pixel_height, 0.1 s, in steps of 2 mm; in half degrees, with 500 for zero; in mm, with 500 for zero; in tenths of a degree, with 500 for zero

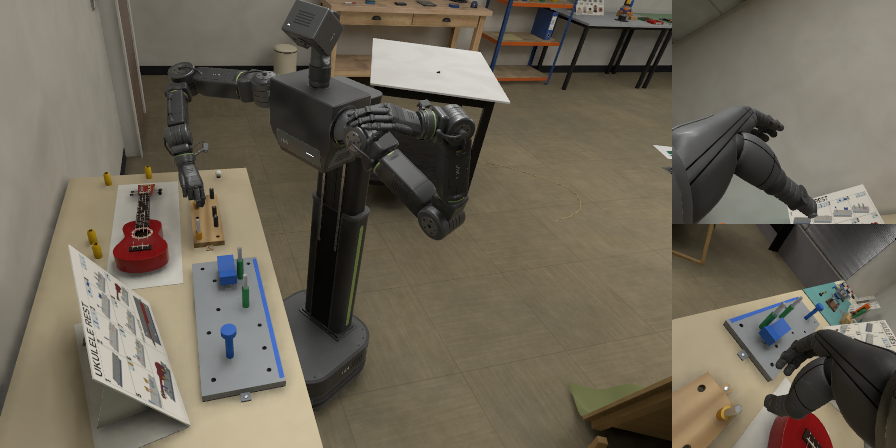R -357 840 1240, -1 100 -2, 51 -1 -86, 32, tips 12 17 104, 20 61 105, 5 62 105, -9 34 56, -18 33 50. L 91 411 917, -85 53 3, 49 75 45, 81, tips 13 10 103, 18 -89 104, 3 -90 105, -11 -90 102, -24 -88 86. Base. Camera 1844, 5 58 81, 100 -9 0

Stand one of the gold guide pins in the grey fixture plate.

R192191498501500500499t500501500m500500500r500500500l500500500 L361128716500500500500 B500500500
